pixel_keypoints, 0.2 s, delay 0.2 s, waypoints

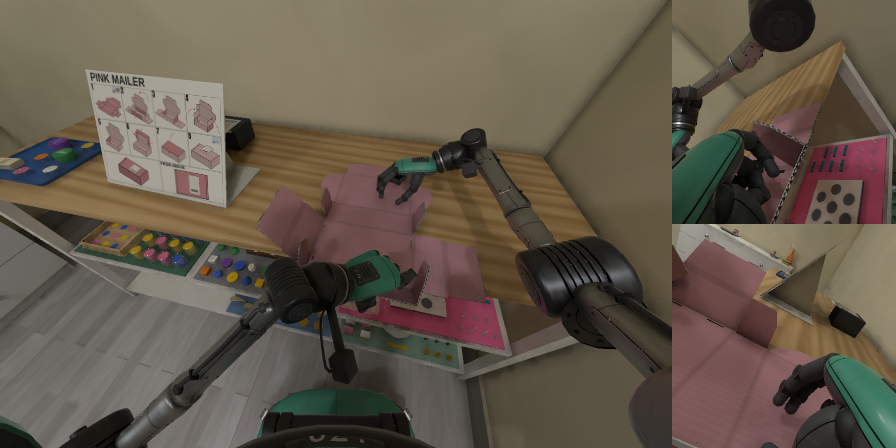R 152 -76 620, -35 70 62, -91 -41 -5, 35, tips 16 23 124, 23 72 125, 6 73 125, -9 40 66, -21 39 59. L 97 137 430, 31 51 81, -86 52 0, 29, tips 16 -17 107, 16 -77 108, 7 -44 74, -10 -41 66, -21 -39 59. Base. Head 0 41. Camera 439, 0 -66 -75

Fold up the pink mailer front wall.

R577406513563469510543455510t496490501i500500500r500500500l500500500 L542548478542593482561576483t500500500i500500500m500500500l500500500 B500500500 E499500
